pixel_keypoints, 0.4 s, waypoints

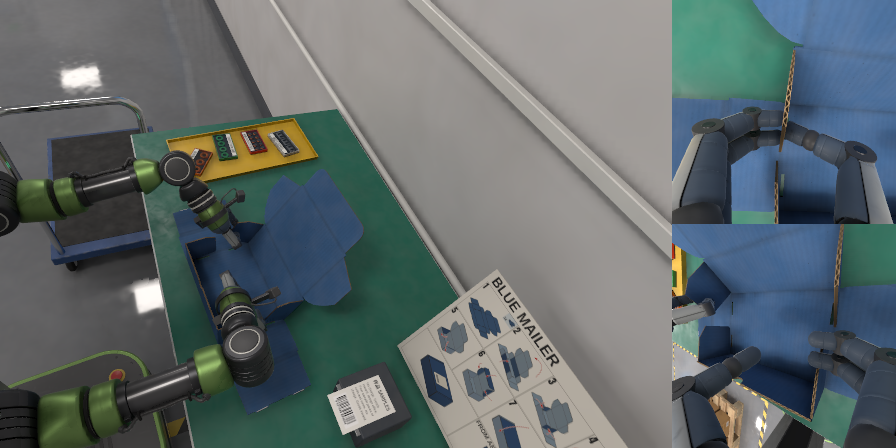R -196 167 907, -9 7 99, 48 88 -1, 46, tips 0 -32 130, 12 32 131, -12 31 131. L -248 28 1059, 26 43 86, 46 73 -50, 0, tips 0 6 127, 12 -7 129, -12 -8 130. Base. Camera 913, 16 -62 -76

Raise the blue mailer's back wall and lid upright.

R400627504400594503416638503t500499500i500500500m500504502 L360507513392535511390526511t500488491i500511494m500511494 B500500500
